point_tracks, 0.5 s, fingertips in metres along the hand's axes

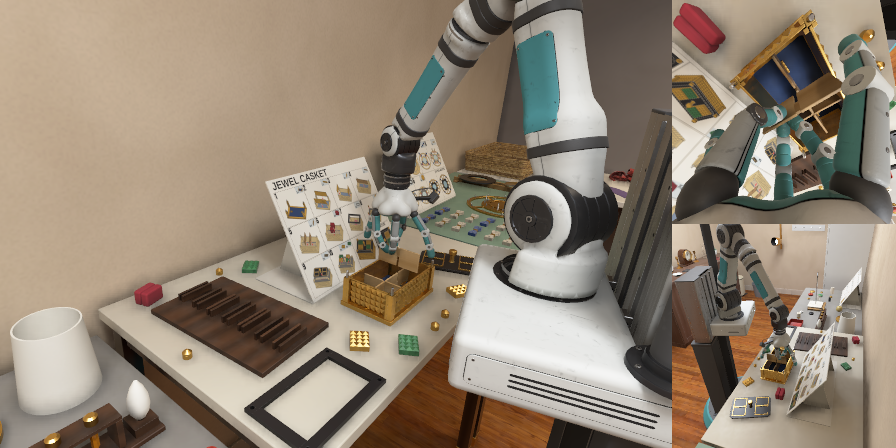R 133 54 1010, -3 94 35, -62 26 -74, 3, tips 0 -8 147, 89 -29 145, 6 7 148, -7 7 147, -89 -29 145. Base. Camera 518, 5 -94 -35
0: (394.4, 197.7, 0.968)
1: (392.8, 244.2, 1.018)
2: (387.9, 247.0, 1.001)
3 thumb: (0.000, -0.008, 0.147)
4 index: (0.089, -0.029, 0.145)
5 middle: (0.006, 0.007, 0.148)
6 ring: (-0.007, 0.007, 0.147)
7 little: (-0.089, -0.029, 0.145)
base: (0.000, 0.000, 0.000)

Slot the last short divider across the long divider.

0: (393.7, 201.5, 0.970)
1: (392.4, 247.8, 1.020)
2: (388.1, 250.4, 1.005)
3 thumb: (0.000, -0.002, 0.143)
5 middle: (0.000, 0.000, 0.143)
6 ring: (-0.002, 0.001, 0.143)
